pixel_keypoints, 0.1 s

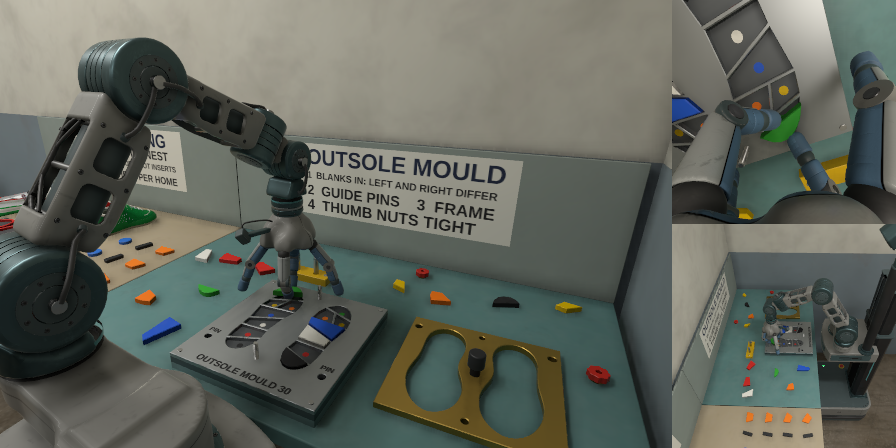R -93 128 821, -1 94 34, 8 -34 94, 17, tips 0 -18 156, 97 0 156, 0 19 156, -98 0 155. Base. Camera 450, 0 -94 -34

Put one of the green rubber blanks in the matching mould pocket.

R451512499452598507454590491t500504499i500500500m500493497r500500500 B500500500
